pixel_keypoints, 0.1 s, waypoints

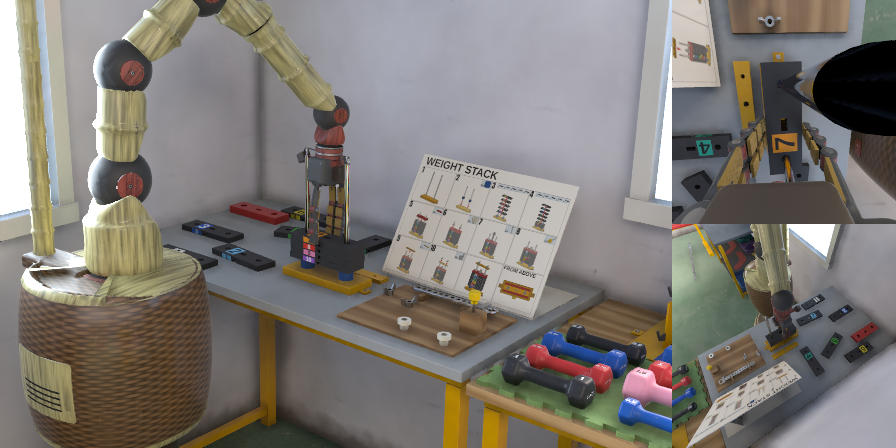R -27 20 2328, -6 97 24, -66 14 -74, 56. Base. Camera 1562, 1 -95 -30

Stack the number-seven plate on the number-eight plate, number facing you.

R490436500497508499477515502 B500500500
